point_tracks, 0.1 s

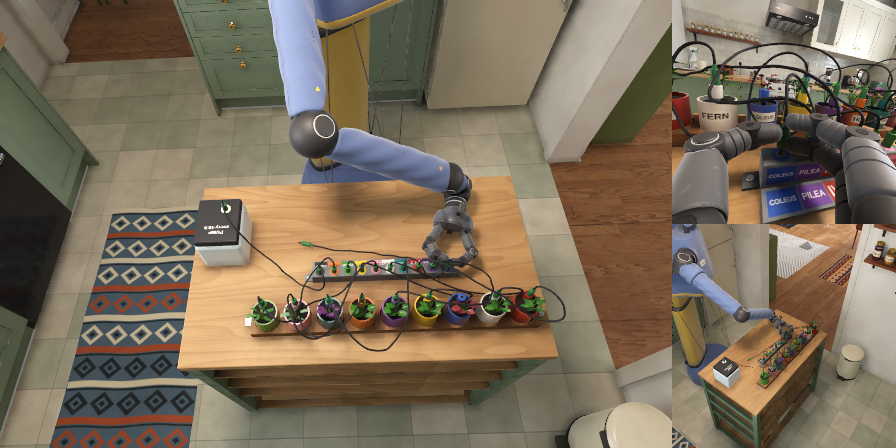R 303 110 1212, -24 85 -46, -97 -22 10, 3, tips 0 -14 158, 15 11 160, -15 13 160. Base. Camera 2071, -4 -50 -87
0: (451.7, 225.6, 1.268)
1: (450.6, 264.3, 1.211)
2: (442.2, 262.4, 1.213)
3: (0.000, -0.014, 0.158)
4: (0.015, 0.011, 0.160)
5: (-0.015, 0.013, 0.160)
base: (0.000, 0.000, 0.000)

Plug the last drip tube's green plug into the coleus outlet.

0: (451.3, 226.5, 1.272)
1: (449.7, 265.0, 1.216)
2: (442.4, 263.3, 1.218)
3: (0.000, 0.002, 0.147)
4: (0.015, -0.002, 0.152)
5: (-0.015, -0.002, 0.152)
